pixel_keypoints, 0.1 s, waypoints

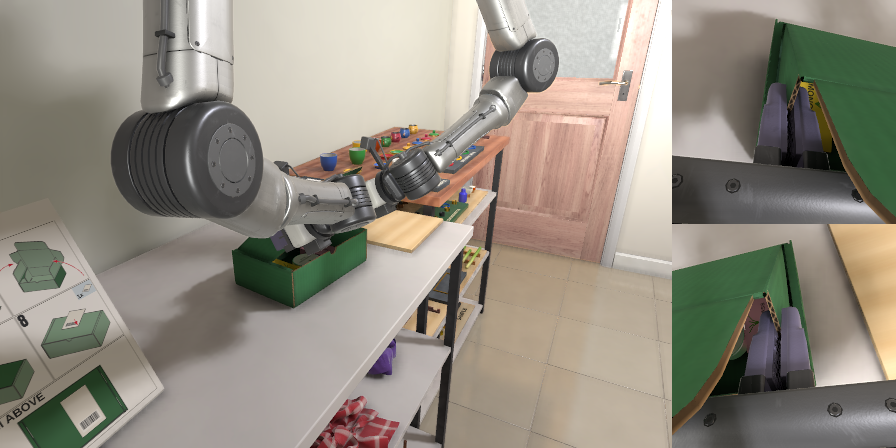R 31 -39 977, -66 30 68, 62 -28 73, 2. L -99 24 823, -67 31 67, 59 -33 74, 2. Base. Camera 457, -1 -93 -37

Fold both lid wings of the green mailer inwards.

R562465505512486501520481506 L496519504452530505441539501 B500500500
